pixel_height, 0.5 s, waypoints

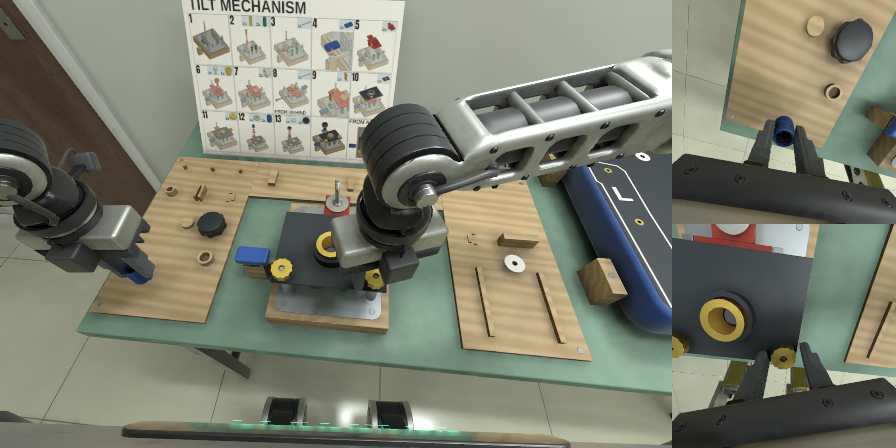R 54 363 170, 0 100 0, 97 0 25, 41. L -295 391 195, 0 100 0, 100 0 0, 25. Base. Head 2 55. Camera 464, 0 82 57, 100 0 0

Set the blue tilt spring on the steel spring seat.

R375275101500372500500 L133267074500500500475 E501500
